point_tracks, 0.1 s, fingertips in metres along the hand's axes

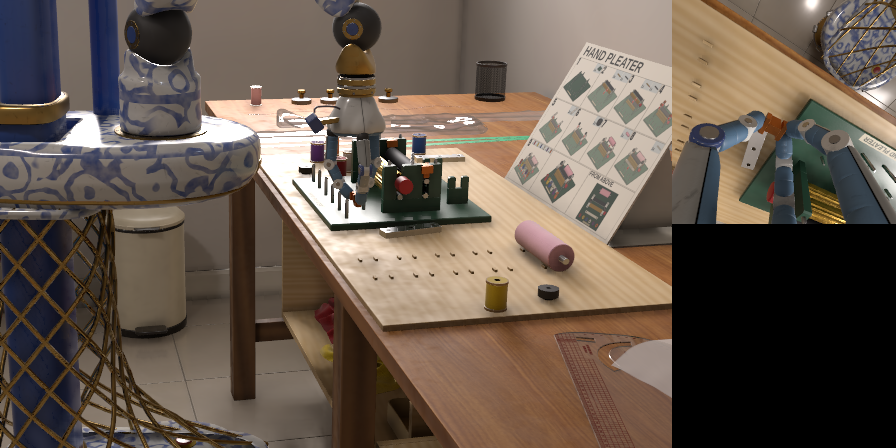R 31 -54 1756, 0 97 24, -25 -24 94, 18, tips 0 -30 149, 9 5 147, -9 5 148. Base. Camera 1338, 2 -96 -29
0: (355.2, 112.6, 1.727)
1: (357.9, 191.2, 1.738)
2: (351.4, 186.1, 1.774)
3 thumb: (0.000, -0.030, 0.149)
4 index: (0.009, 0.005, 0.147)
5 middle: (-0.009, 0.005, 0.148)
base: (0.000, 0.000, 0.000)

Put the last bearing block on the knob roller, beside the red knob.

0: (370.0, 87.7, 1.761)
1: (372.3, 164.4, 1.773)
2: (368.2, 162.4, 1.796)
3 thumb: (0.000, -0.026, 0.148)
4 index: (0.007, 0.002, 0.146)
5 middle: (-0.007, 0.001, 0.146)
